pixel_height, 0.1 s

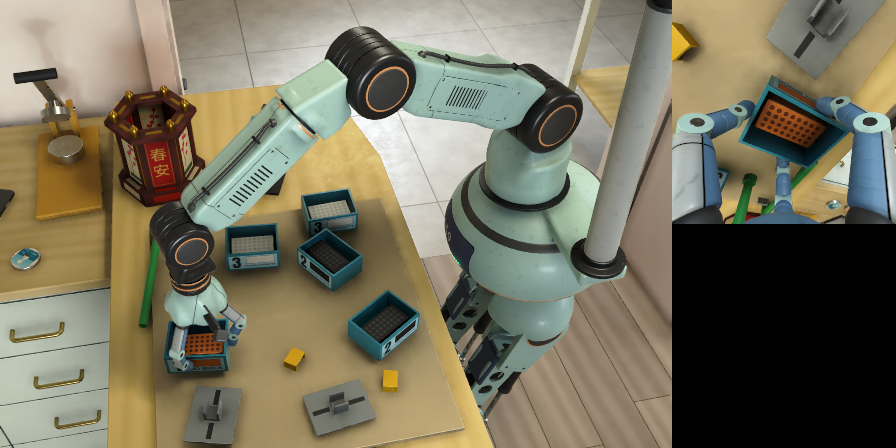R -213 983 718, 0 100 1, -100 0 -5, 79, tips 0 -44 146, 43 23 146, -43 23 147. Base. Camera 1046, 0 70 71, 100 -1 0

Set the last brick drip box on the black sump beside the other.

R201322102500499500485t500509499i480492497m520492497 B500500500
